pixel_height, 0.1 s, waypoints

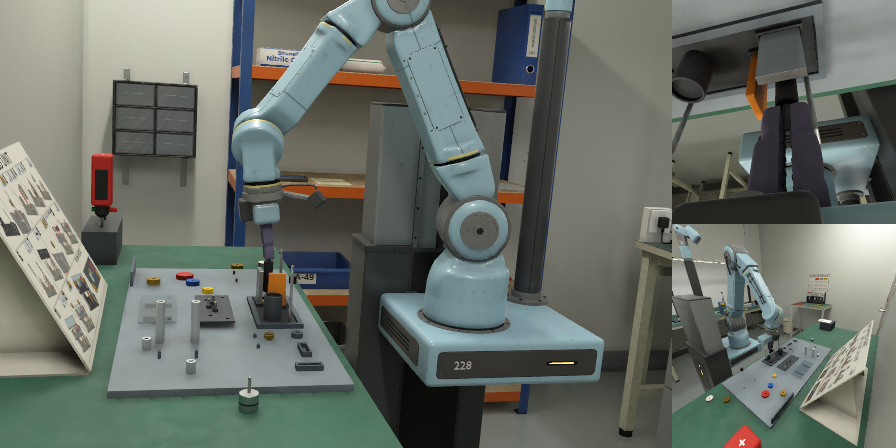R -99 274 1221, 13 99 3, -22 0 97, 5. Base. Camera 383, 1 18 98, 100 -6 0

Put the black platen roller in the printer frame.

R267251107499498499495 B500500500
